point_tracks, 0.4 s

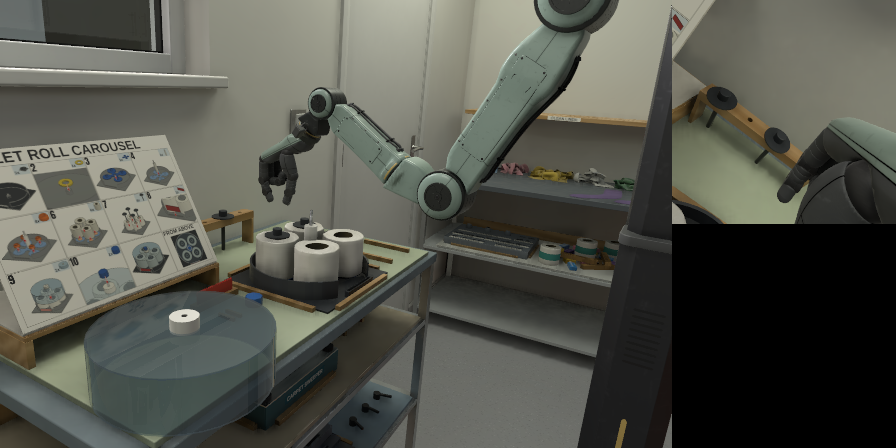R -143 -68 1272, -3 96 27, -86 -17 49, 16, tips 20 32 149, 20 81 151, 8 53 89, -13 48 79. Base. Camera 1342, 5 -96 -27
0: (277.5, 146.6, 1.239)
1: (283.2, 196.4, 1.263)
2: (271.4, 194.3, 1.280)
3: (0.020, 0.032, 0.149)
4: (0.020, 0.081, 0.151)
5: (0.008, 0.053, 0.089)
6: (-0.013, 0.048, 0.079)
base: (0.000, 0.000, 0.000)

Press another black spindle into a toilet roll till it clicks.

0: (243.9, 148.8, 1.276)
1: (249.8, 197.1, 1.300)
2: (238.8, 195.0, 1.317)
4: (0.020, 0.081, 0.150)
5: (0.008, 0.053, 0.090)
